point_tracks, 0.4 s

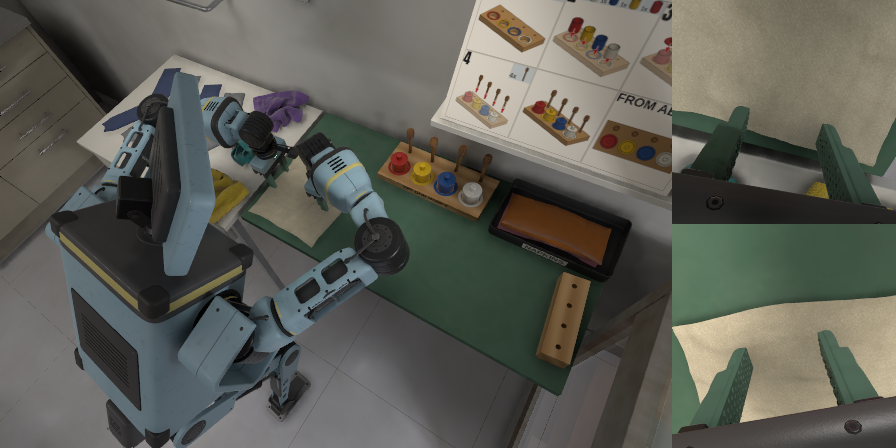R -16 -73 1144, 16 49 86, -51 79 -35, 54. L -172 -145 1216, 15 47 87, -50 79 -34, 55. Base. Camera 1813, -15 -50 -85
0: (321.1, 172.0, 1.042)
1: (335.9, 187.6, 1.157)
2: (322.5, 207.4, 1.131)
10: (265.8, 150.0, 1.111)
11: (271.0, 184.5, 1.203)
12: (284.7, 165.7, 1.228)
base: (0.000, 0.000, 0.000)

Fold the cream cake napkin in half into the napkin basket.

0: (318.0, 173.0, 1.048)
1: (333.1, 189.2, 1.163)
2: (318.6, 208.3, 1.138)
10: (265.4, 147.1, 1.123)
11: (268.9, 182.3, 1.212)
12: (283.9, 164.9, 1.239)
